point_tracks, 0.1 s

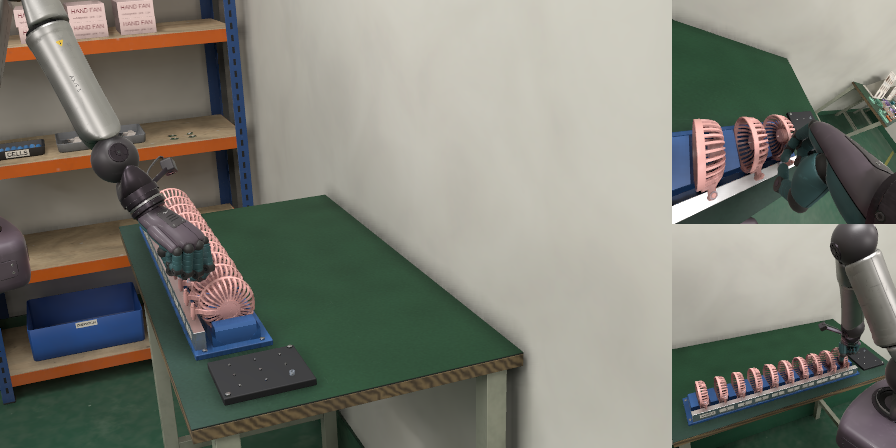R -244 99 1401, 3 93 36, 90 14 -42, 0, tips 18 36 106, 20 52 108, 6 44 66, -10 42 59, -21 40 54. Base. Camera 1408, -5 -94 -32
0: (182.0, 214.6, 1.359)
1: (183.7, 281.2, 1.406)
2: (193.6, 283.2, 1.397)
3: (0.018, 0.036, 0.106)
4: (0.020, 0.052, 0.108)
5: (0.006, 0.044, 0.066)
6: (-0.010, 0.042, 0.059)
7: (-0.021, 0.040, 0.054)
base: (0.000, 0.000, 0.000)

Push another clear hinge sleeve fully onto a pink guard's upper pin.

0: (184.6, 217.1, 1.376)
1: (186.0, 282.7, 1.424)
2: (195.8, 284.7, 1.415)
3: (0.018, 0.040, 0.104)
4: (0.020, 0.049, 0.106)
6: (-0.010, 0.042, 0.058)
7: (-0.021, 0.040, 0.055)
